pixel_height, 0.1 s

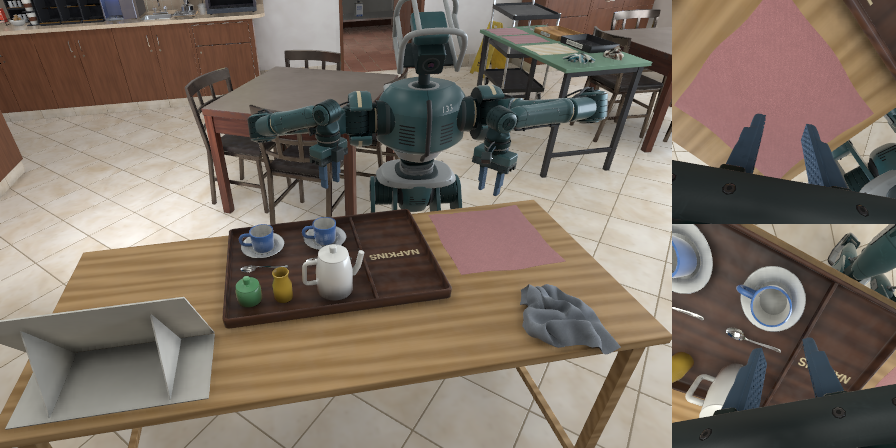R -40 637 1178, 0 100 0, 68 0 73, 39. L 422 662 1147, 0 100 0, -67 0 74, 38. Base. Camera 863, -2 56 83, 100 4 0

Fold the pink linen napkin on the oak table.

R329180226 L488187201 B490533512
